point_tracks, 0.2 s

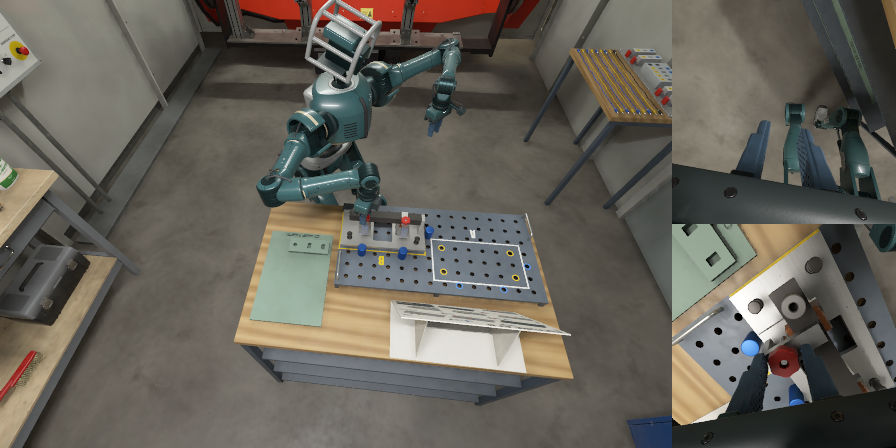R 105 -25 1133, 3 58 82, 45 -74 50, 36. L 407 -387 1341, 3 57 82, -76 54 -35, 30. Base. Camera 1915, -3 -57 -82
0: (366.4, 194.0, 1.035)
1: (361.4, 221.9, 1.119)
2: (367.8, 210.3, 1.147)
10: (439.2, 105.2, 1.243)
11: (428.5, 133.0, 1.332)
12: (436.4, 127.8, 1.350)
base: (0.000, 0.000, 0.000)

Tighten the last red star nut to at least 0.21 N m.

0: (366.4, 193.9, 1.035)
1: (363.8, 218.1, 1.127)
2: (365.6, 213.8, 1.138)
10: (439.4, 105.3, 1.243)
11: (428.6, 133.0, 1.332)
12: (436.4, 127.8, 1.350)
